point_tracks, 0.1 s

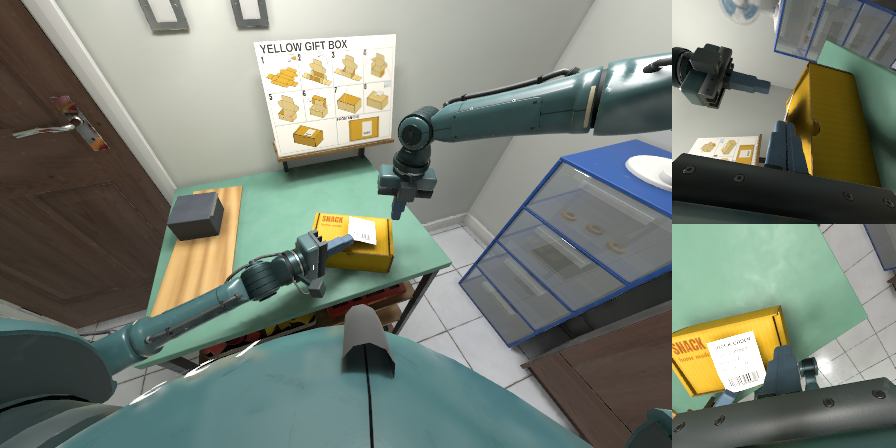R 145 -24 543, -1 68 73, 99 9 -7, 0. L 27 39 527, 82 -34 47, -9 73 68, 0. Base. Head 6 47. Camera 1280, 0 -68 -73
0: (407.2, 170.8, 0.455)
1: (390.8, 212.6, 0.544)
2: (399.2, 213.3, 0.542)
10: (300.9, 260.8, 0.471)
11: (345.8, 242.5, 0.534)
12: (346.8, 236.7, 0.520)
base: (0.000, 0.000, 0.000)
head: (0.100, 0.822)

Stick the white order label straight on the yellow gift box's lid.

0: (407.2, 170.9, 0.455)
1: (390.9, 212.6, 0.544)
2: (399.2, 213.3, 0.542)
10: (301.0, 260.6, 0.472)
11: (345.7, 242.4, 0.535)
12: (346.8, 236.6, 0.522)
